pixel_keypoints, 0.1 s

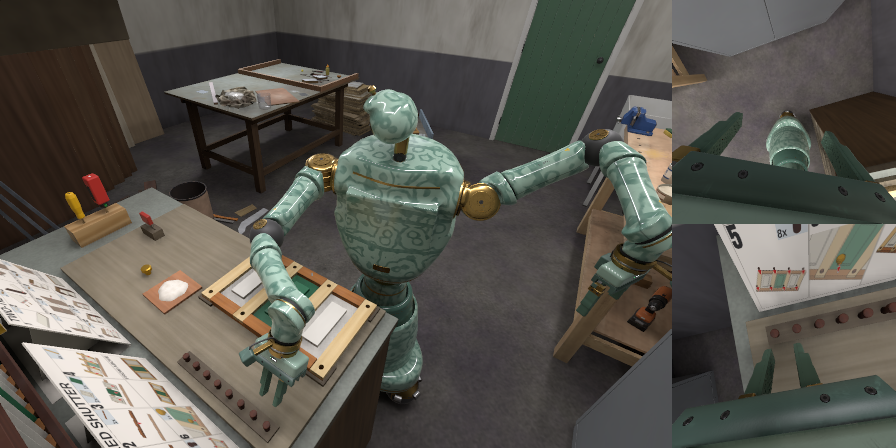R -139 366 717, -25 93 28, -82 -35 45, 28. L 620 182 782, -2 80 61, -91 24 -34, 110. Base. Camera 827, 1 -80 -61

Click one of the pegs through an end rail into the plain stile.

R443705478438787469422767469 L789559500743627500778601500 B500500500
